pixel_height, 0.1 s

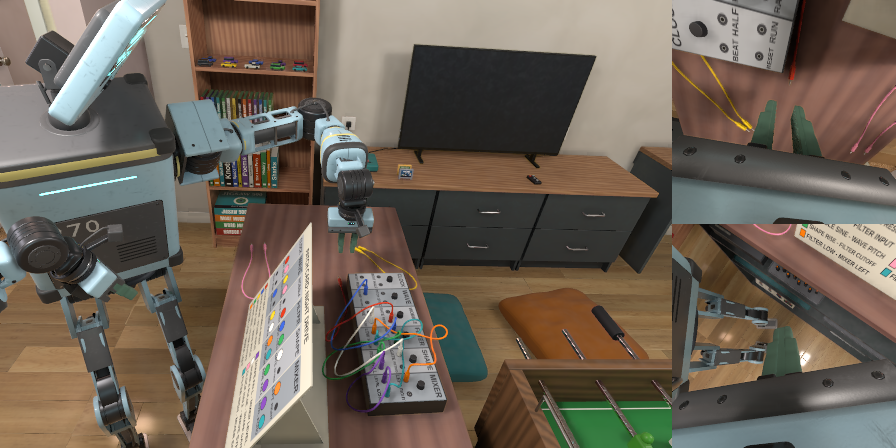R -376 596 610, 33 85 41, 77 0 -63, 0. L 71 660 883, -1 99 13, -100 0 -8, 20. Base. Camera 781, 4 55 83, 100 -7 0

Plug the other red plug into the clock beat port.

R128292185500500500501 L341257086502495499500 B500500500
